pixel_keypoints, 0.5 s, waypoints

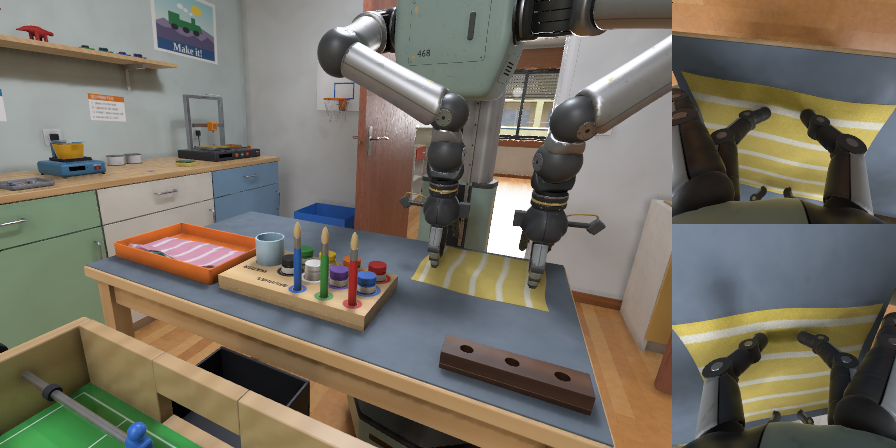R 234 70 814, 4 92 40, 46 -37 81, 33, tips 0 -28 146, 23 102 129, 0 23 147, -23 103 129. L 406 101 727, 4 91 40, -45 38 -81, 34, tips 0 29 145, 23 -101 130, 0 -23 147, -23 -99 132. Base. Camera 318, 2 -96 -29

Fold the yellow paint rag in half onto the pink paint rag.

R605471515599547525603537508t500506499i500501500m500500500r500500500 L706492517694577527695563510t500494500i500499499m500500500r500497497 B500500500
